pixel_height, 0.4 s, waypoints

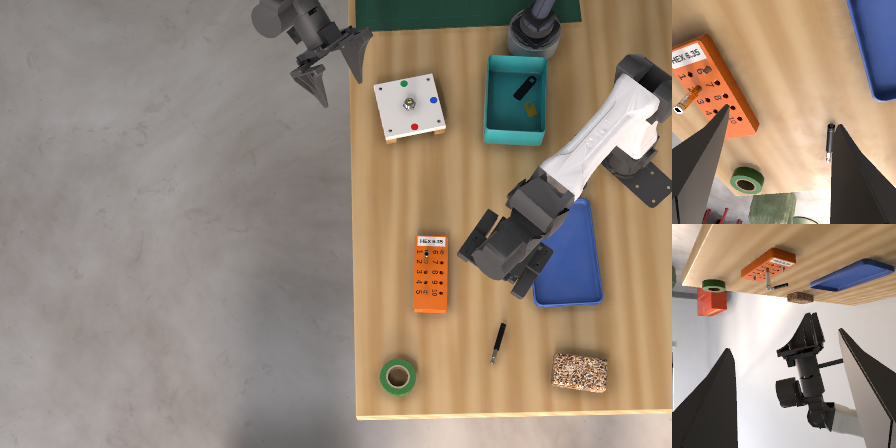R -87 1432 794, 48 57 -67, 75 12 65, 75. L 188 1509 523, -22 97 -5, 80 15 -58, 75. Camera 1627, -6 93 36, 100 7 0

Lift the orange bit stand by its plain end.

R342092198497496500500 L493267106489578492500
